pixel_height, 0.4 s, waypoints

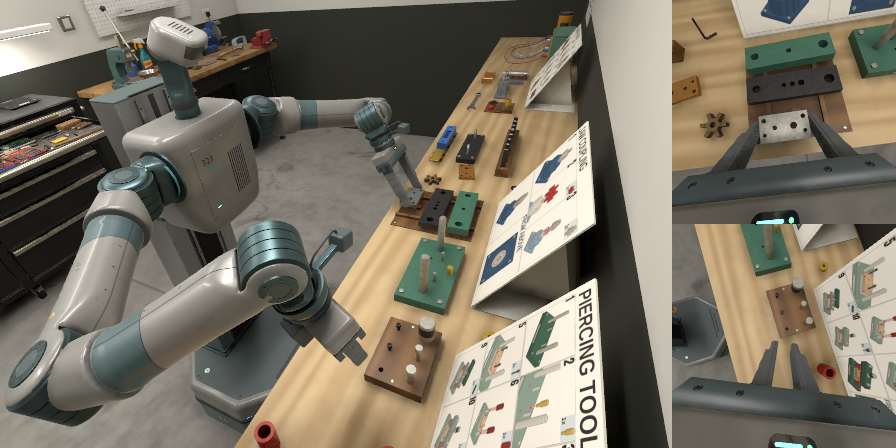R -24 500 343, 27 94 21, 62 0 -79, 23. L 172 601 933, 44 87 -23, -46 -1 -89, 89. Base. Camera 629, -6 59 80, 100 10 0

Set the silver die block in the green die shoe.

R351348128 L411188057500500500490 B500500500
